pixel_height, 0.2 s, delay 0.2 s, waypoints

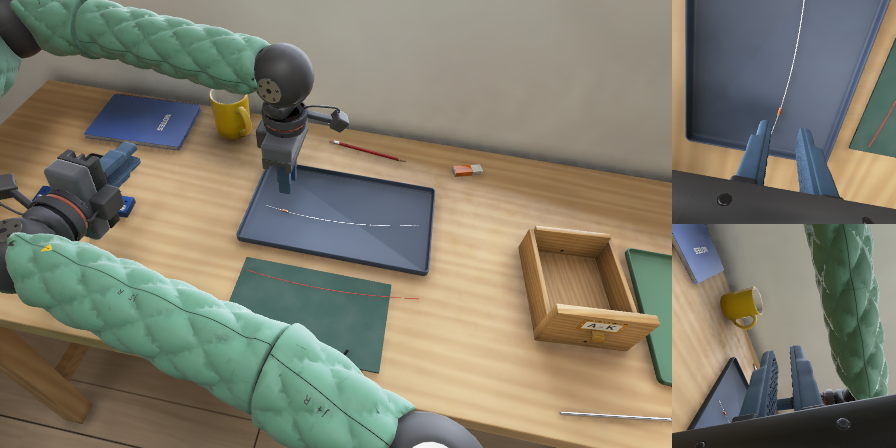R -283 475 508, 30 11 95, 3 -99 10, 14. L -56 582 577, 0 100 0, -21 0 -98, 24. Camera 678, 4 77 64, 100 -5 0

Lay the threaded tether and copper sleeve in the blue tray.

R127156202500500500500 L286172112500500500500
